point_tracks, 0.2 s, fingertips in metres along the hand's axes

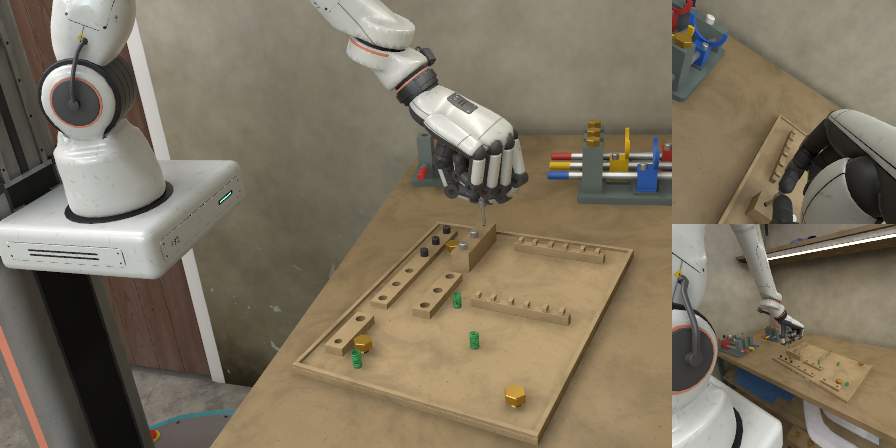R 222 -28 1088, 13 90 42, 84 12 -53, 0, tips 25 52 154, 26 78 157, 9 63 94, -14 59 84, -30 58 76. Base. Camera 541, -13 -90 -42
0: (477.4, 128.8, 1.038)
1: (475.2, 203.5, 1.093)
2: (487.7, 205.0, 1.083)
3 thumb: (0.025, 0.052, 0.154)
4 index: (0.026, 0.078, 0.157)
5 middle: (0.009, 0.063, 0.094)
6 ring: (-0.014, 0.059, 0.084)
7 little: (-0.030, 0.058, 0.076)
base: (0.000, 0.000, 0.000)

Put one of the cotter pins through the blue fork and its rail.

0: (477.0, 110.1, 1.036)
1: (474.8, 185.9, 1.091)
2: (487.3, 187.2, 1.081)
3 thumb: (0.025, 0.055, 0.153)
4 index: (0.026, 0.075, 0.155)
5 middle: (0.009, 0.063, 0.093)
6 ring: (-0.015, 0.059, 0.084)
7 little: (-0.030, 0.058, 0.075)
